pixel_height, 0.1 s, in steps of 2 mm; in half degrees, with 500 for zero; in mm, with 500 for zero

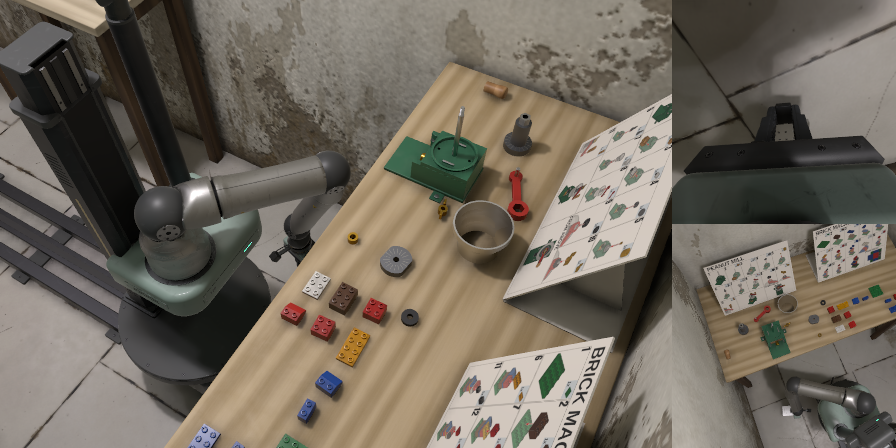R -153 1678 1027, 0 100 0, -66 0 75, 21. Camera 1765, -2 82 58, 100 3 0

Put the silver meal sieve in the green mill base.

R302266045500500500479
